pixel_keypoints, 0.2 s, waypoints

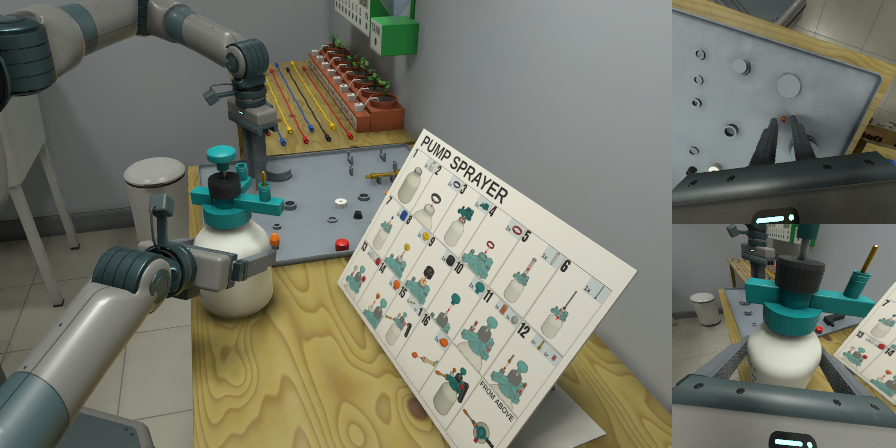R -165 43 905, 28 -9 96, 95 16 -27, 117. L -177 -109 1263, 1 86 51, -62 -40 68, 23. Base. Camera 593, 0 -86 -51

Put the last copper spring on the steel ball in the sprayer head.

R358555500363529498433549502 L416361507417431506426441506 B500500500
